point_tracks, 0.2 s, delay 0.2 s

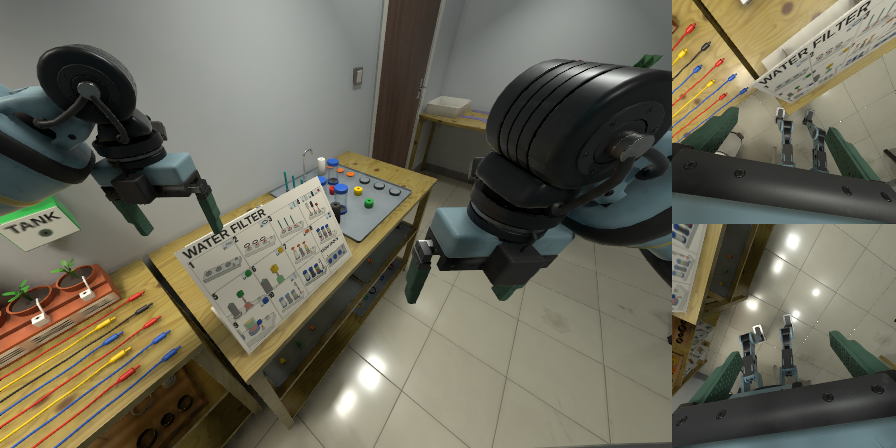R 159 87 292, 0 76 65, 100 -2 3, 110. L -265 4 383, 0 76 65, 100 -3 3, 110. Base. Head -2 41. Camera 604, 0 -76 -65
0: (501.1, 219.1, 0.214)
1: (407.2, 291.4, 0.291)
2: (505.1, 288.2, 0.294)
10: (139.8, 159.0, 0.305)
11: (218.3, 224.2, 0.385)
12: (140.8, 226.3, 0.381)
base: (0.000, 0.000, 0.000)
head: (-0.038, 0.707)

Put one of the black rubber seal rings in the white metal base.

0: (501.0, 219.1, 0.214)
1: (407.0, 291.3, 0.290)
2: (505.0, 288.2, 0.294)
10: (139.5, 158.9, 0.305)
11: (218.2, 224.2, 0.385)
12: (140.6, 226.3, 0.381)
base: (0.023, -0.059, -0.003)
